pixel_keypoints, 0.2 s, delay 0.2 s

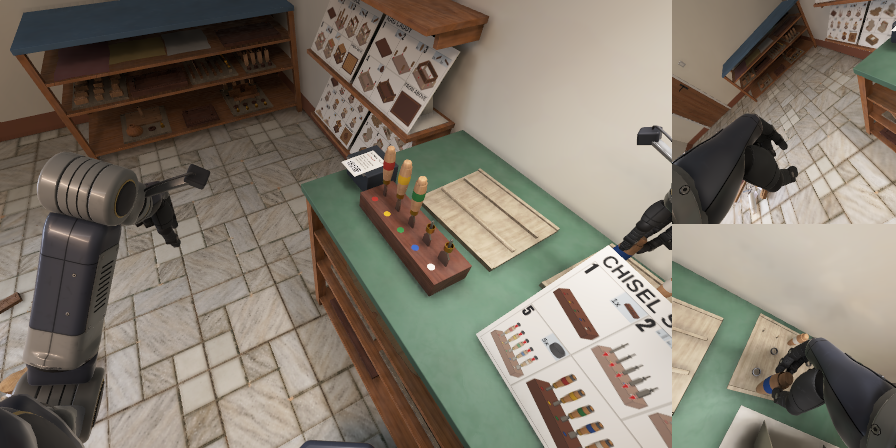R 556 37 600, -25 69 68, 94 0 35, 19, tips 15 29 124, 24 63 125, 5 63 125, -10 42 56, -22 42 51. L -290 13 573, 0 65 76, 38 70 -60, 17, tips 15 -25 125, 15 -69 126, 6 -43 74, -10 -41 66, -21 -39 59. Base. Camera 688, 0 -65 -76

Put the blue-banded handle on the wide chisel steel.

R802423511740498512749499503t502516495i498490497m500492497r500500500l501499500 L307434500t500501500i500500500m500500500r500500500l500500500 B500500500
